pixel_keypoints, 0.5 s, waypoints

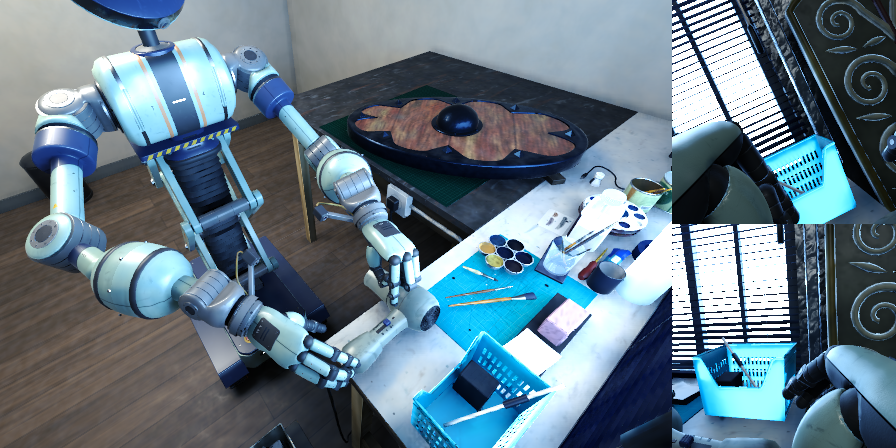R -3 200 540, 73 38 56, 49 28 -83, 90, tips 15 -6 125, 21 100 126, 4 100 125, -12 100 122. L 100 128 565, 15 98 16, -47 -7 88, 0, tips 21 -44 80, 18 -48 125, 6 -44 75, -10 -40 66. Camera 1454, -3 -72 -69

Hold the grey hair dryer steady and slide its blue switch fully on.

R460664553502663528530710567t500512500i500489500m500490500r500487500 L548509501t501500500i500500500m500500500r500500500
